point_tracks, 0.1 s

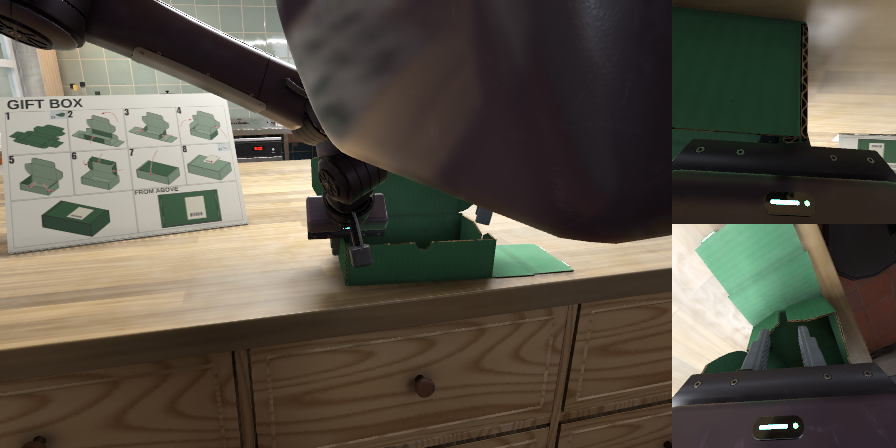R 229 -18 670, -17 93 33, -30 27 -91, 35. L 9 37 700, -5 49 87, -100 4 -8, 9. Base. Camera 268, -2 -95 -30
0: (506.0, 134.2, 0.630)
1: (482.7, 207.1, 0.695)
2: (483.1, 216.0, 0.644)
10: (346.1, 206.7, 0.596)
11: (331.7, 246.1, 0.699)
12: (349.7, 245.2, 0.702)
base: (0.000, 0.000, 0.000)

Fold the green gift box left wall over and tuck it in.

0: (520.5, 131.3, 0.631)
1: (501.2, 205.3, 0.695)
2: (495.0, 212.6, 0.647)
10: (346.6, 214.7, 0.599)
11: (332.8, 250.8, 0.704)
12: (349.4, 250.0, 0.706)
